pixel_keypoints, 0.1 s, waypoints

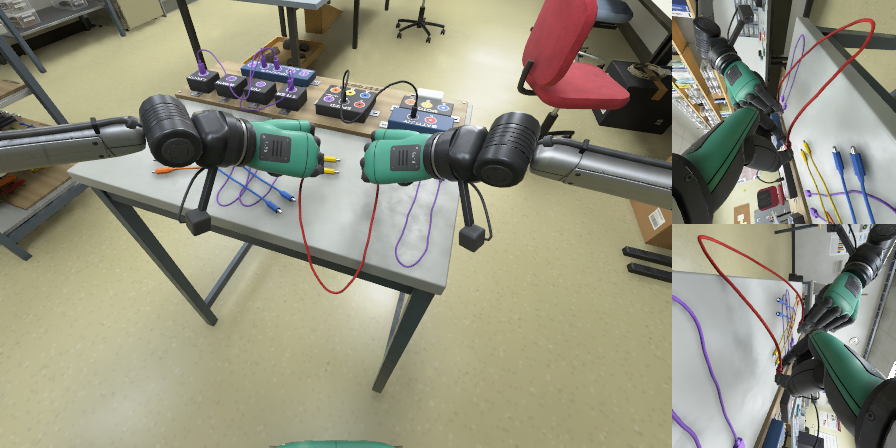R 72 -87 518, -5 -10 99, -100 -1 -5, 0, tips 14 37 124, 16 58 126, 6 45 62, -10 42 56, -22 42 51. L -48 -97 505, 15 -12 98, -98 -11 14, 0, tips 14 -37 124, 16 -59 126, 7 -45 64, -10 -43 56, -22 -42 52. Base. Head 0 40. Camera 402, 0 -64 -77

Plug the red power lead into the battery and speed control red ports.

R565321362551386393539385393t503517493i503480492m500500500r500500500l501499501 L446334397462387424474389423t501486496i502514496m500501500r500500499l501502501 B499500500 E501500
